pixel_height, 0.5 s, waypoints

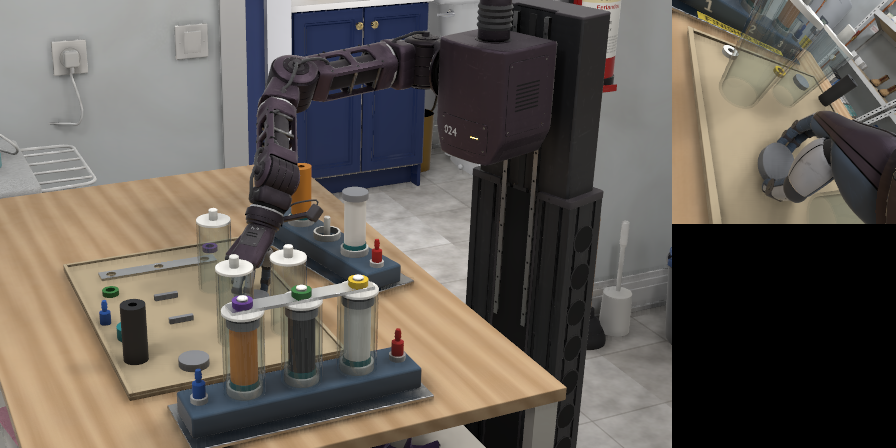R -128 826 1683, 0 100 0, -46 0 -89, 40, tips 13 13 104, 20 66 105, 5 65 105, -8 33 52, -17 33 47. Base. Camera 847, 0 38 92, 100 -1 0

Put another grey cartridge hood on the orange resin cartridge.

R260244098495484501485t501515497i499491499m500492498r500500497l500501497 B500500500
